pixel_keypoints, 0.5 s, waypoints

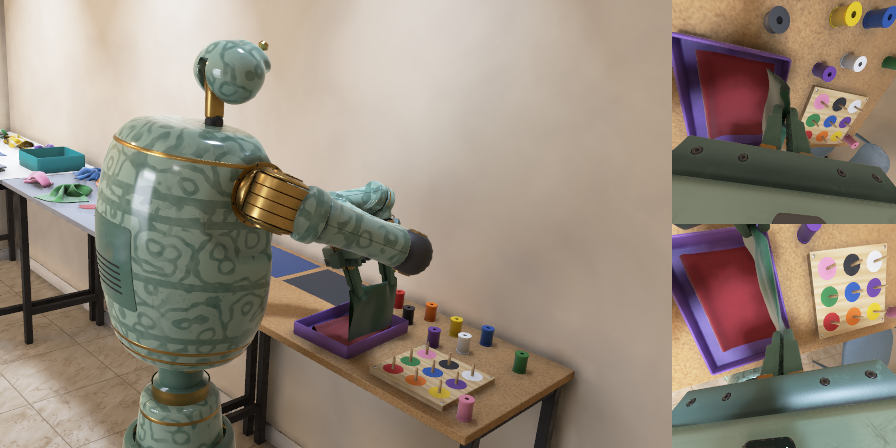R 51 162 1684, 28 93 23, 72 -4 -69, 2. L 134 142 1774, 15 99 7, 72 -6 -69, 8. Base. Camera 754, 8 -96 -28

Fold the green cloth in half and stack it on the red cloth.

R500542510511610510519609508 L538523511549592511543592508 B500500500
